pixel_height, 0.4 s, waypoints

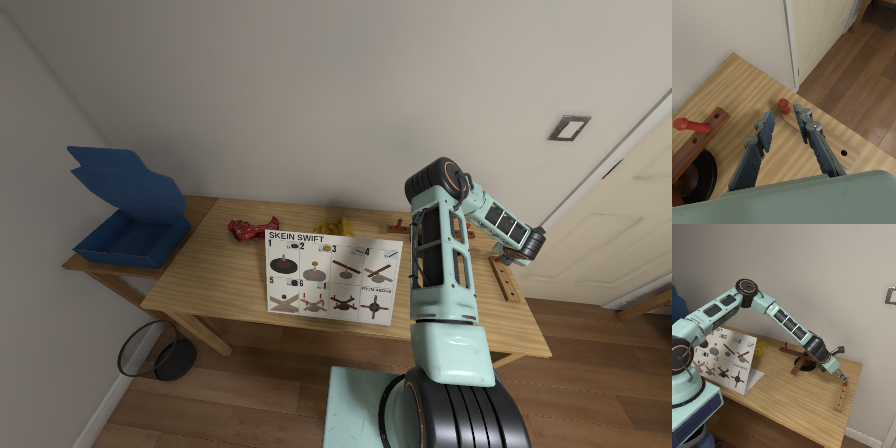R 623 679 489, 46 78 44, 70 -1 -71, 37. Base. Camera 779, 0 72 69, 100 0 0

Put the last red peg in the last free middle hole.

R499258048 B500500500
